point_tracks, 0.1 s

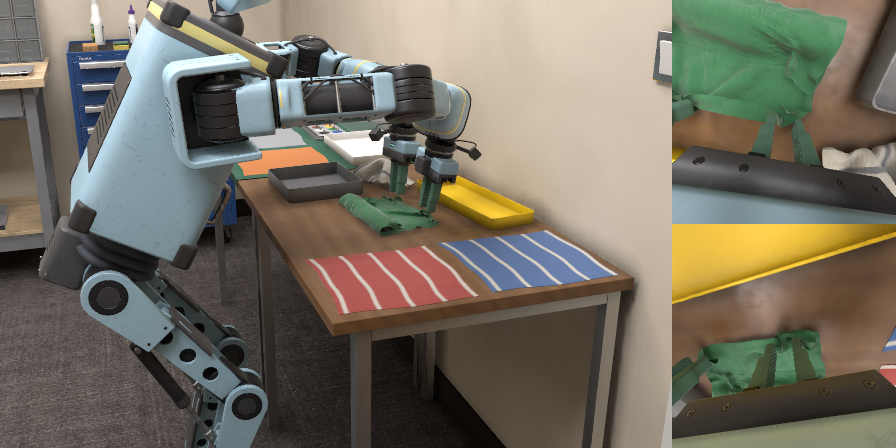R 211 -45 1789, -16 92 37, 38 40 -83, 23. L 150 -88 1912, -9 97 23, -37 -24 90, 24. Base. Camera 1381, -1 -94 -34
0: (437.7, 153.9, 1.744)
1: (422.3, 199.9, 1.807)
2: (431.3, 207.1, 1.771)
10: (401.4, 138.7, 1.885)
11: (392.3, 185.5, 1.932)
12: (400.3, 189.2, 1.893)
base: (0.000, 0.000, 0.000)

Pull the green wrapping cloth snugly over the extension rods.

0: (437.0, 153.9, 1.744)
1: (422.3, 199.9, 1.807)
2: (431.3, 207.0, 1.771)
10: (401.0, 138.8, 1.885)
11: (392.5, 185.6, 1.932)
12: (400.6, 189.2, 1.892)
